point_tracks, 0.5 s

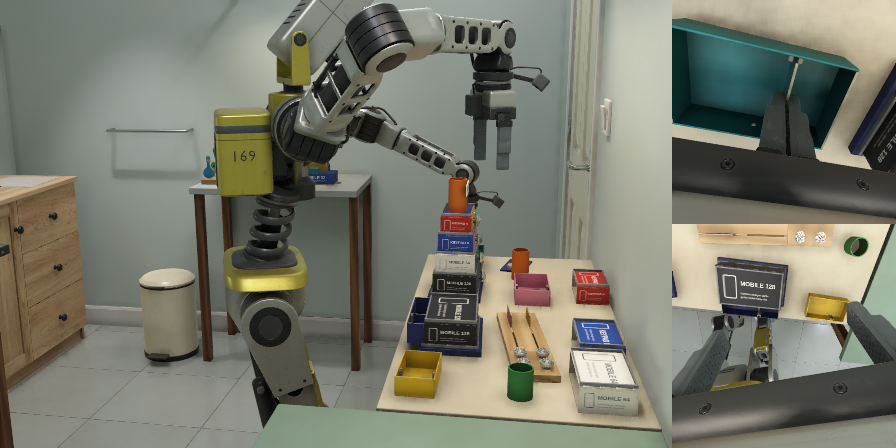R 277 -118 1416, 2 98 22, 15 22 -97, 110. L 338 73 2074, 3 98 22, -23 22 -95, 1. Base. Camera 577, -2 -98 -22
0: (491.6, 89.0, 1.389)
1: (478.1, 152.3, 1.479)
2: (502.7, 162.2, 1.353)
10: (464.4, 205.9, 2.048)
11: (463.8, 251.9, 2.064)
12: (464.4, 249.9, 2.084)
base: (0.000, 0.000, 0.000)

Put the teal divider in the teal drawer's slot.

0: (491.7, 89.0, 1.389)
1: (478.2, 152.4, 1.479)
2: (502.8, 162.2, 1.353)
10: (464.3, 210.0, 2.050)
11: (463.8, 255.9, 2.067)
12: (464.4, 253.9, 2.086)
